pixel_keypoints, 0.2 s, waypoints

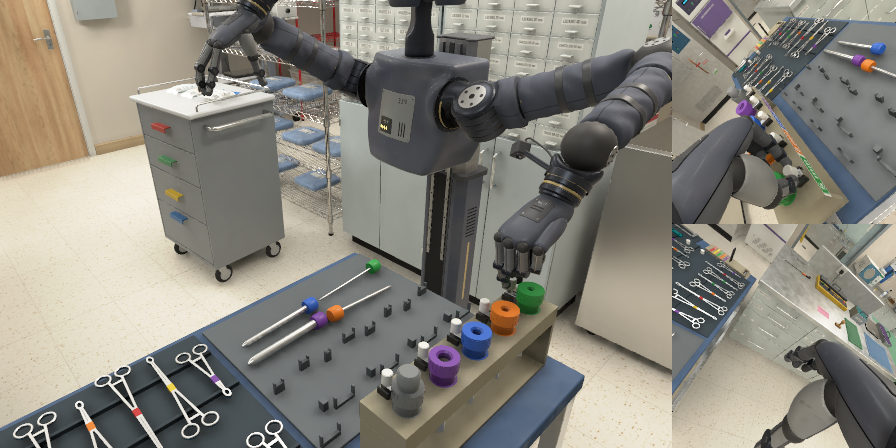R -197 -273 959, 3 89 46, -83 28 -49, 96, tips 15 -12 123, 21 106 124, 4 106 125, -13 107 122, -28 104 102. L 271 84 752, 2 89 45, 85 -25 46, 3, tips 15 -33 124, 16 -57 125, 7 -45 63, -10 -43 56, -22 -42 51. Base. Camera 590, -3 -89 -46

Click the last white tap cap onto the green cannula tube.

R391193500 L684479504676581502668586505t501491497i502509497m500501500r500500500l500500500 B500500500
